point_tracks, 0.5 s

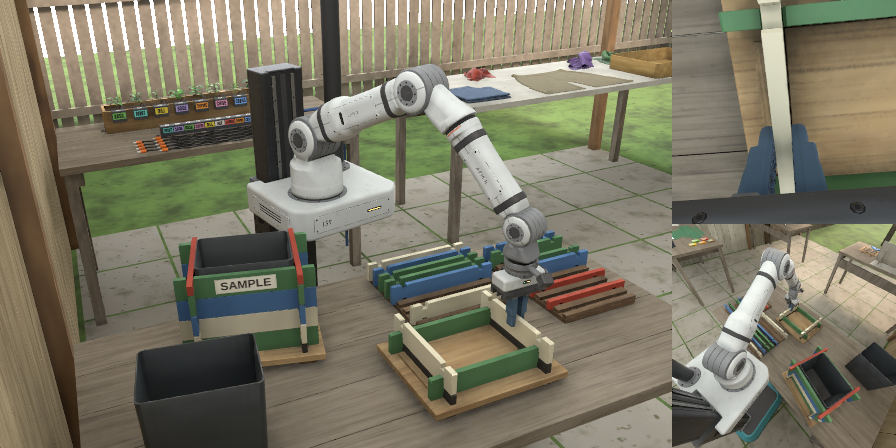R 394 209 1412, 3 91 42, -92 19 -34, 11. Base. Camera 880, -3 -91 -41
0: (519.2, 270.2, 1.362)
1: (520.1, 316.3, 1.417)
2: (508.4, 319.7, 1.406)
base: (0.000, 0.000, 0.000)

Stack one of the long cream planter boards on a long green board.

0: (519.3, 268.4, 1.359)
1: (522.7, 314.0, 1.417)
2: (506.0, 318.9, 1.402)
